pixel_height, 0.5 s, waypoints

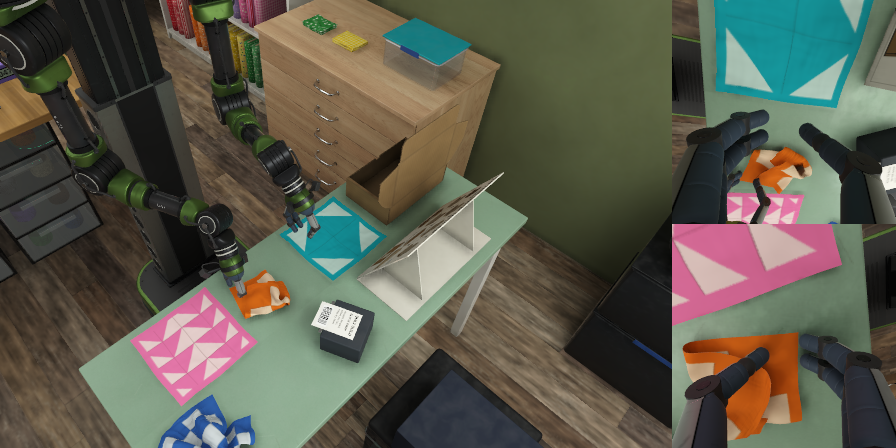R -257 1187 752, -1 100 0, -52 0 86, 31, tips 0 -24 145, 12 24 147, -12 24 146. L -67 1074 876, 7 100 -6, 76 -9 -65, 31, tips 0 25 146, 12 -24 147, -12 -23 147. Base. Camera 1204, 2 77 64, 100 -2 0

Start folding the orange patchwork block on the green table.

R236287013501500500474t500514496i500487497m500488497 L303229130500500500501t500500500i500500500m500501500
